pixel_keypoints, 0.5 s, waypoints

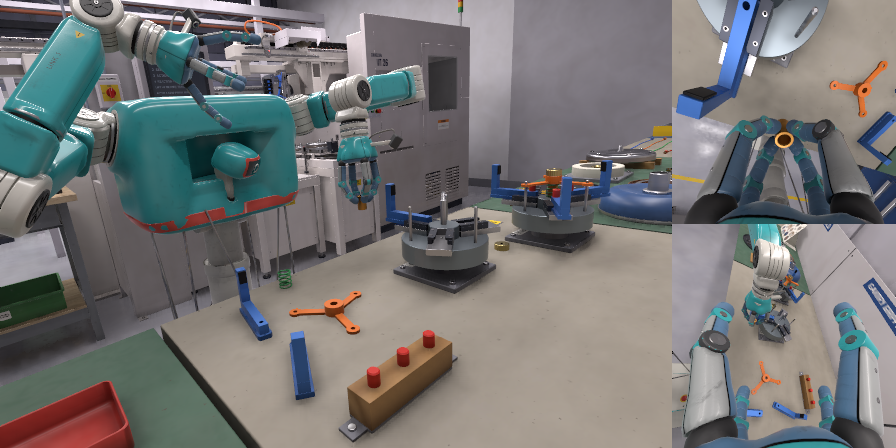R -163 -238 637, 89 31 33, 19 39 -90, 126, tips 0 -73 123, 72 0 123, 0 72 123, -72 0 123. L 55 -57 809, 12 98 13, 32 9 -94, 14, tips 0 13 123, 14 0 123, 0 -14 123, -14 0 123. Base. Camera 330, -9 -96 -27

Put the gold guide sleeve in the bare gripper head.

R330239500 L598322392604417412598418397t500491495i485500492m500515492r516500492 B500500500
